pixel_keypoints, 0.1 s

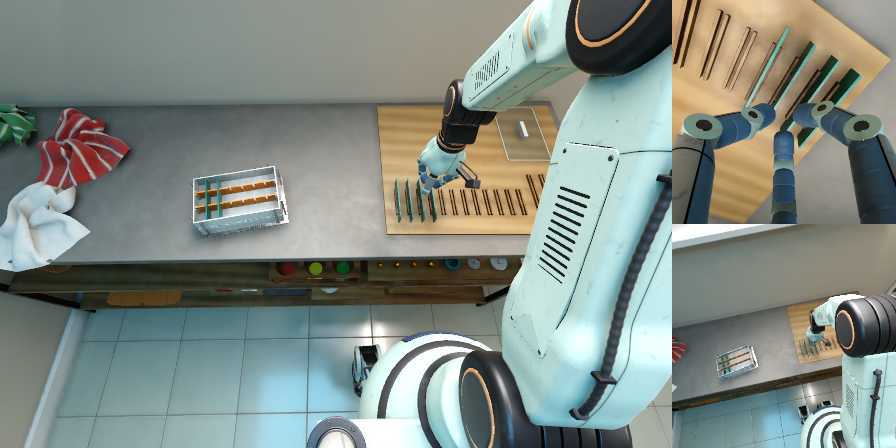R 232 -99 752, -1 44 90, -100 0 -1, 17, tips 0 -17 146, 15 9 146, -14 8 147. Base. Camera 739, 0 -43 -90

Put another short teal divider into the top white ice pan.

R614404539607448534590448534t500500500i500500500m500500499 B500500500
